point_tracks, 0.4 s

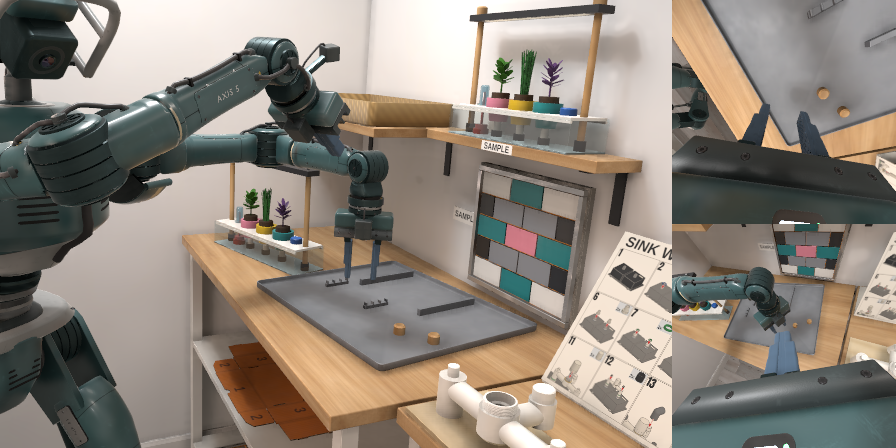R -1 -124 1027, 42 47 77, 82 17 -55, 0. L 48 94 1250, -6 97 24, 100 8 -6, 39. Base. Camera 517, 5 -97 -24
0: (299.9, 100.2, 0.934)
1: (329.3, 145.8, 1.032)
2: (339.4, 147.1, 1.021)
10: (363.8, 211.6, 1.222)
11: (374.7, 272.2, 1.248)
12: (344.6, 269.8, 1.252)
base: (0.000, 0.000, 0.000)

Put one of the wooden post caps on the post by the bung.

0: (300.0, 100.4, 0.934)
1: (329.3, 145.9, 1.032)
2: (339.4, 147.2, 1.021)
10: (394.0, 233.7, 1.235)
11: (404.1, 293.4, 1.261)
12: (374.2, 290.8, 1.265)
